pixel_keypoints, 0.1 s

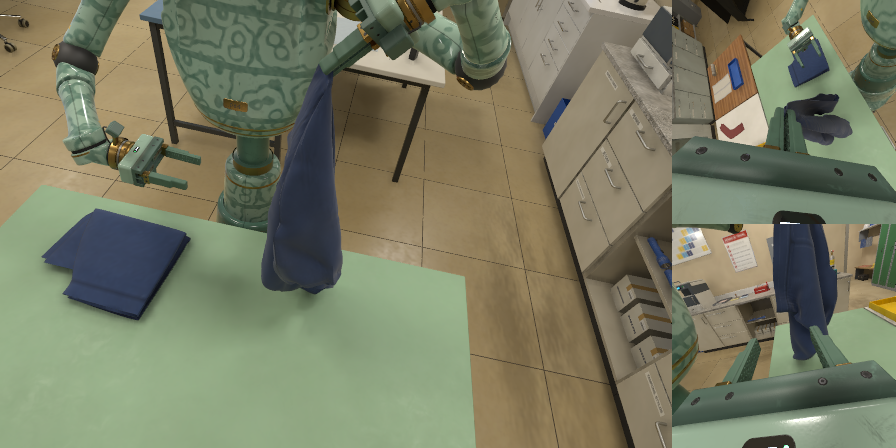R -314 -111 876, 97 25 8, -13 73 -67, 70. L -7 -229 597, -78 45 43, 48 0 88, 4. Base. Camera 1756, 14 -66 -74

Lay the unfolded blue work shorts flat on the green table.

R299401499363404499347445499 L564180500499266504490259496 B500500500
